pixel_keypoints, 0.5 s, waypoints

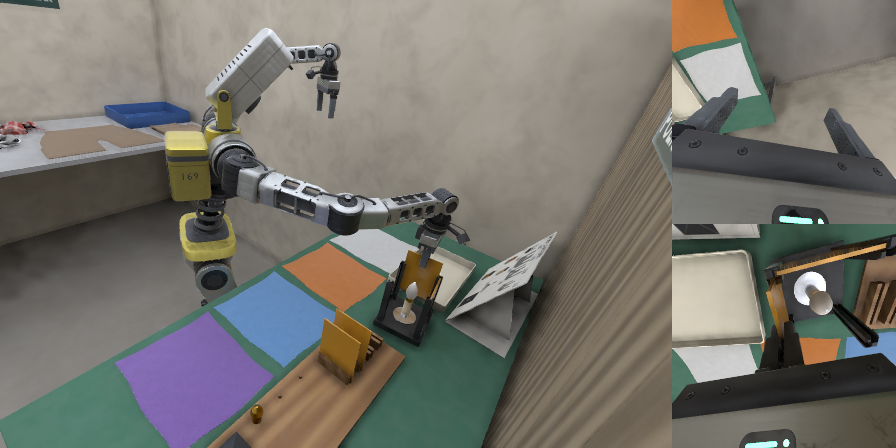R 267 117 1014, -13 85 50, -48 39 -78, 3. L -43 -446 1321, -13 86 50, -41 -50 76, 110. Base. Camera 1596, 13 -86 -50

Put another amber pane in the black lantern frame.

R596512506586559503584563510 L492282500482325500495337500
